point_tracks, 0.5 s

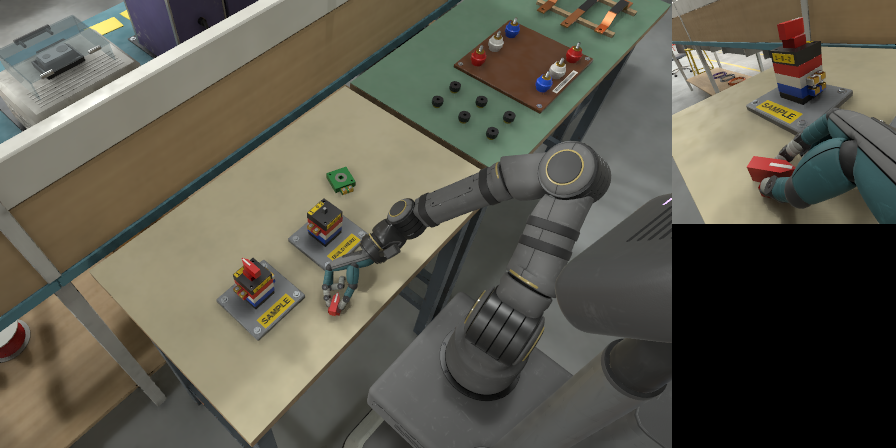R 0 154 1025, -19 98 2, -96 -19 22, 5, tips 12 28 105, 14 52 106, 6 38 53. Base. Camera 950, 1 -58 -82
0: (346.5, 241.5, 1.023)
1: (340.9, 302.6, 1.023)
2: (328.9, 299.9, 1.028)
3: (0.012, 0.028, 0.105)
4: (0.014, 0.052, 0.106)
5: (0.006, 0.038, 0.053)
base: (0.000, 0.000, 0.000)

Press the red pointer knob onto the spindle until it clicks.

0: (349.7, 222.8, 1.015)
1: (347.1, 285.1, 1.014)
2: (329.1, 281.1, 1.022)
3: (0.012, 0.019, 0.105)
4: (0.013, 0.059, 0.106)
5: (0.006, 0.038, 0.058)
